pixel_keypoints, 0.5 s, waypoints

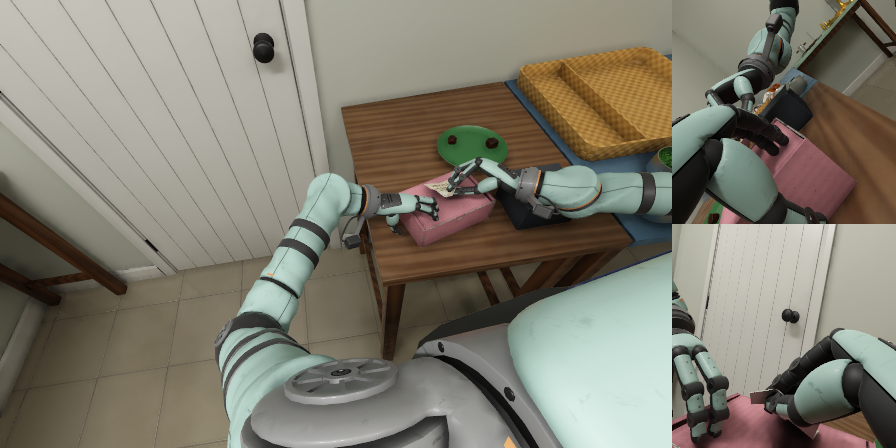R 235 -71 661, -75 39 54, -44 -90 4, 0, tips 11 35 104, 17 41 105, 3 44 105. L 166 -1 683, 53 45 72, -84 42 35, 66, tips 12 0 104, 18 -79 105, 4 -78 105. Base. Camera 614, -9 -59 -80

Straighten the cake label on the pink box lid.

R675398490617450498612438497t504512495i500491496m500497499 L555454502561510499594488507t500500500i500500500m500523497 B500500500
